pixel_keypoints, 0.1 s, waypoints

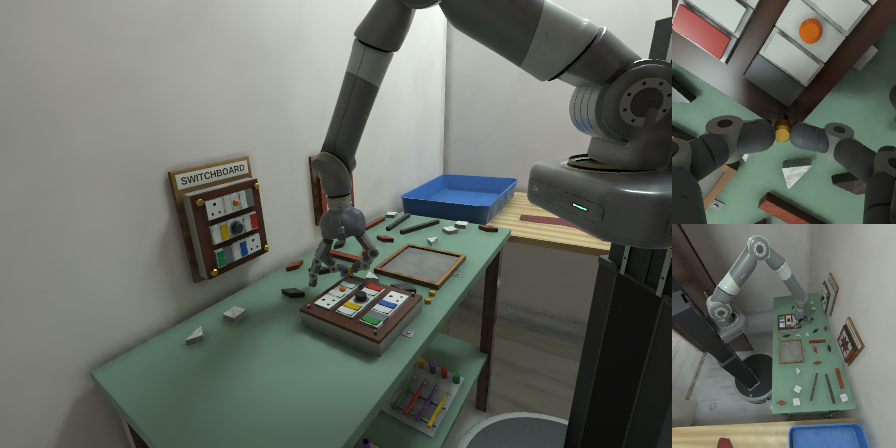R 36 122 895, 15 94 32, -98 11 15, 10, tips 0 -19 157, 30 94 177, 0 14 159, -30 101 174. Base. Camera 1291, -8 -94 -33

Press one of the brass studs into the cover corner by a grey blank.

R506504501517568501508569500t500506497i500500500m500491496r500500500 B500500500
